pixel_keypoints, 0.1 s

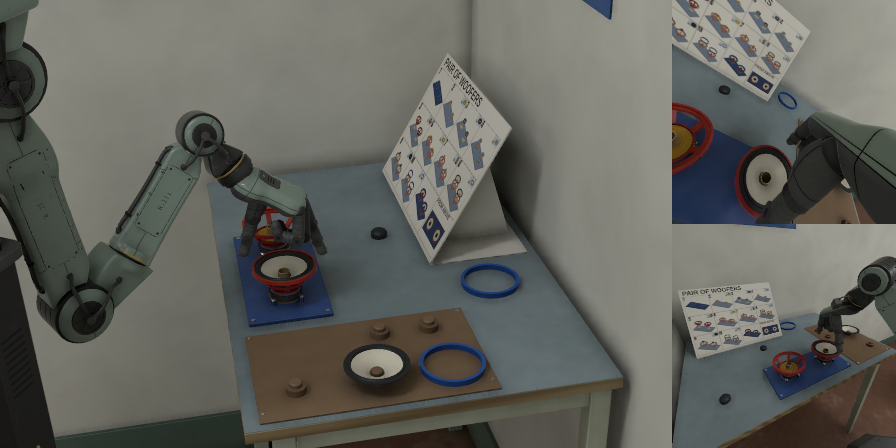R -92 42 1805, 4 88 47, 100 -2 -3, 82, tips 19 -13 147, 20 123 149, 8 53 89, -13 49 79. Base. Camera 999, -5 -88 -48

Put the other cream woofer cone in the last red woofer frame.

R456451479431545480487545478t501500500i500502499m500500500r500500500 B500500500
